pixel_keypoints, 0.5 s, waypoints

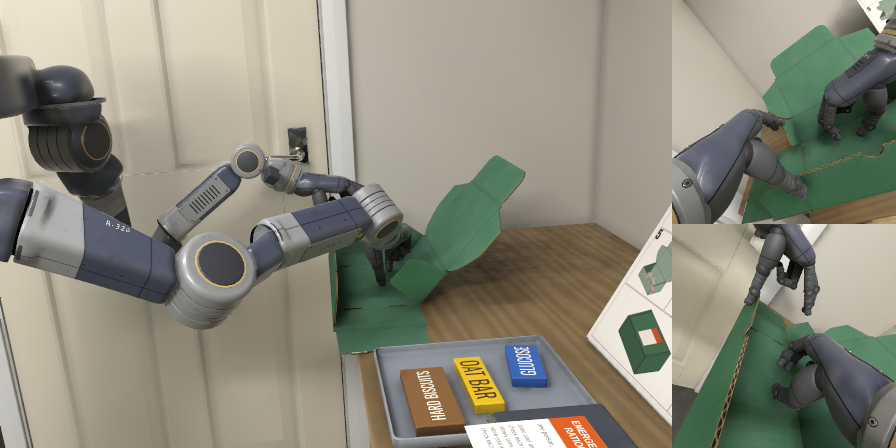R 86 89 1162, 13 82 56, 15 -57 81, 27, tips 15 27 124, 23 68 125, 6 68 125, -10 40 66, -22 39 60. L 31 3 1246, 47 86 20, -88 48 -1, 96, tips 17 9 124, 24 -106 124, 6 -106 125, -10 -40 66, -21 -39 60. Base. Camera 1247, -6 -96 -27

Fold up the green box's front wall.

R540507503542606494547570511t505476502i500500500m500500500r500500499l500500499 L473429505473530502526493500t499501499i500500500m500500500l500500500 B500500500
